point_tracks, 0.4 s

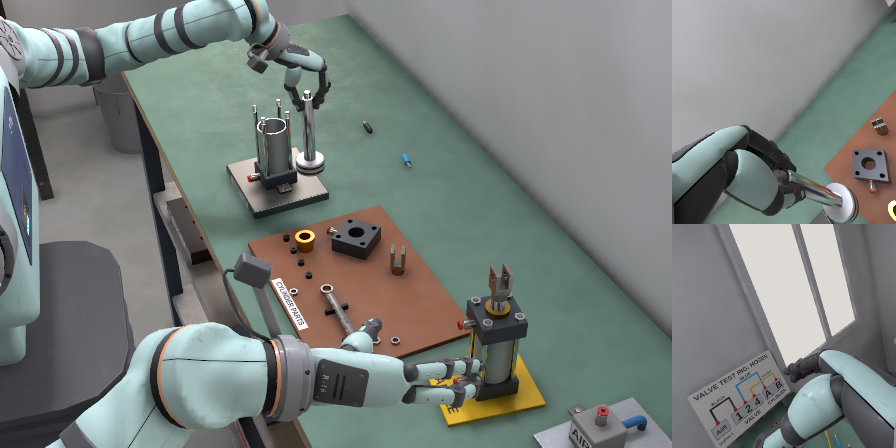R 72 105 789, 57 -16 81, 80 32 -50, 81, tips 13 -10 103, 18 89 104, 3 90 105. L -45 -197 1528, 3 78 62, -93 24 -26, 12, tips 13 -25 104, 17 -50 105, 4 -50 105. Base. Camera 1066, -3 -78 -62
0: (340.2, 391.5, 0.692)
1: (371.4, 325.0, 0.814)
2: (473.0, 371.2, 0.764)
3: (0.013, -0.010, 0.103)
4: (0.018, 0.089, 0.104)
5: (0.003, 0.090, 0.105)
10: (304.0, 35.3, 1.454)
11: (298.1, 104.2, 1.524)
12: (316.8, 100.1, 1.532)
13: (0.013, -0.025, 0.104)
14: (0.017, -0.050, 0.105)
15: (0.004, -0.050, 0.105)
base: (0.000, 0.000, 0.000)

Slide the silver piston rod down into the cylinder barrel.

0: (339.7, 391.4, 0.693)
1: (371.1, 325.0, 0.814)
2: (472.6, 371.2, 0.764)
10: (276.8, -10.0, 1.496)
11: (275.7, 58.3, 1.567)
12: (287.0, 55.9, 1.573)
13: (0.015, -0.048, 0.096)
14: (0.017, -0.036, 0.099)
15: (0.004, -0.042, 0.101)
